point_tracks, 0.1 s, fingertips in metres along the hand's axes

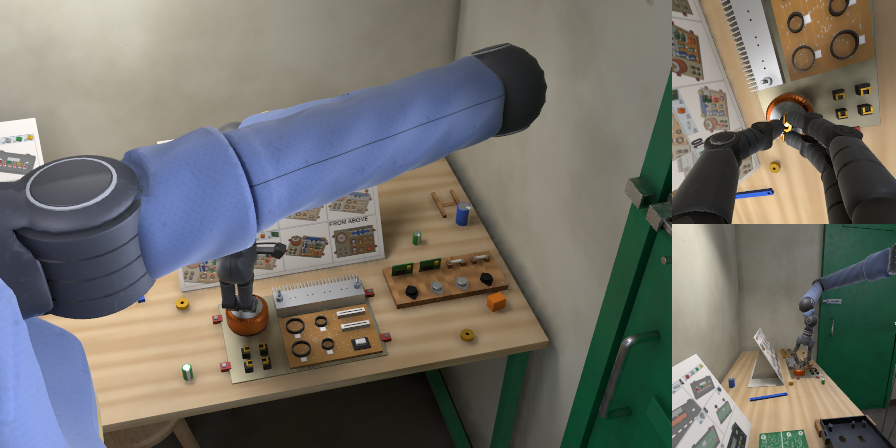R -168 128 1536, 2 60 80, -10 80 -59, 1, tips 0 -12 176, 15 12 178, -15 12 178. Base. Camera 1180, -1 -76 -65
0: (236.8, 255.7, 1.440)
1: (245.0, 287.5, 1.543)
2: (243.2, 297.1, 1.530)
3 thumb: (0.000, -0.012, 0.176)
4 index: (0.015, 0.012, 0.178)
5 middle: (-0.015, 0.012, 0.178)
base: (0.000, 0.000, 0.000)

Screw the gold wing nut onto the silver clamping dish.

0: (231.0, 254.9, 1.443)
1: (246.0, 287.9, 1.543)
2: (240.9, 296.4, 1.532)
3 thumb: (0.000, -0.009, 0.174)
4 index: (0.015, 0.009, 0.177)
5 middle: (-0.015, 0.008, 0.176)
